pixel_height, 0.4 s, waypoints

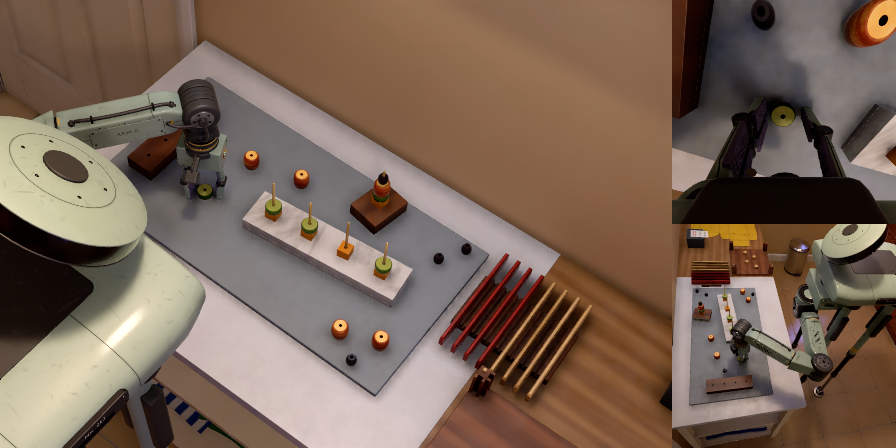R -164 1618 1184, 0 100 0, 98 0 -19, 45. Base. Camera 1649, 5 82 56, 100 -6 0

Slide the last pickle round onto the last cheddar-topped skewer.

R204187032500500500482 B500500500
